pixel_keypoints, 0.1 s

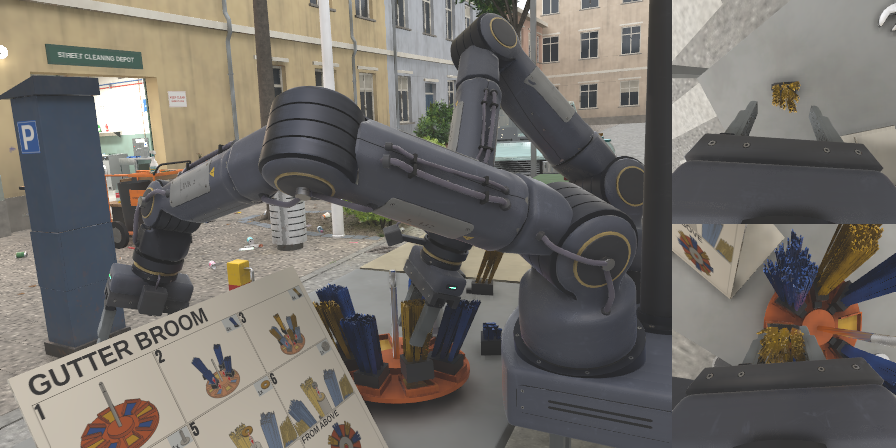R 120 166 893, -31 90 31, -24 -38 89, 44. L -299 183 826, -33 93 19, 85 20 49, 75. Base. Camera 473, -6 -98 -18

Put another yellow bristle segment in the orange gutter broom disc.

R601560500581671510569647492 L318574500 B500500500
